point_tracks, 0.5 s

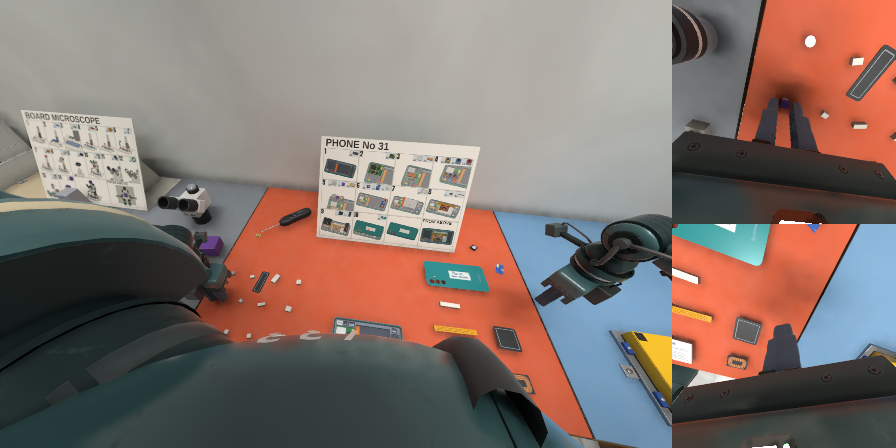R 447 161 484, 0 67 74, 91 -31 28, 0. L -296 180 563, 0 67 74, 100 4 -4, 16. Base. Head 28 47. Camera 558, 0 -68 -73
0: (590.1, 268.5, 0.395)
1: (540.5, 299.8, 0.481)
2: (546.6, 296.1, 0.487)
10: (193.9, 270.4, 0.475)
11: (223.4, 295.7, 0.563)
12: (209.3, 294.9, 0.564)
base: (0.000, 0.000, 0.000)
head: (0.494, 0.820)

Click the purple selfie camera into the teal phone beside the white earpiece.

0: (590.0, 268.6, 0.395)
1: (540.4, 299.9, 0.481)
2: (546.4, 296.1, 0.487)
10: (193.9, 270.3, 0.475)
11: (222.3, 295.6, 0.563)
12: (210.5, 294.9, 0.564)
